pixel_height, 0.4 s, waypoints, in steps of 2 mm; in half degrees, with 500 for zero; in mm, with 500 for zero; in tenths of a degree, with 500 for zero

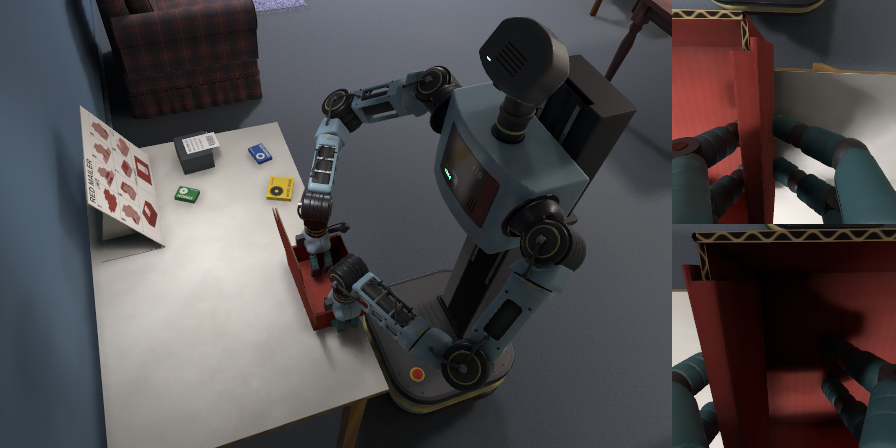R 5 1185 805, 0 100 -1, 35 -1 -94, 58, tips 19 -38 131, 19 36 131, -19 39 131, -19 -38 131. L 75 1175 616, -1 100 0, 36 1 -93, 2, tips 18 -3 126, 19 -21 129, -19 -22 129, -19 -3 126. Base. Camera 1839, 4 79 62, 100 -5 0

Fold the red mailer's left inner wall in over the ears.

R313251341501500500499t500500500i500499500m500501500r500499500 L340321330500500500498t500488492i500522491m500522492r500480485 B500500500
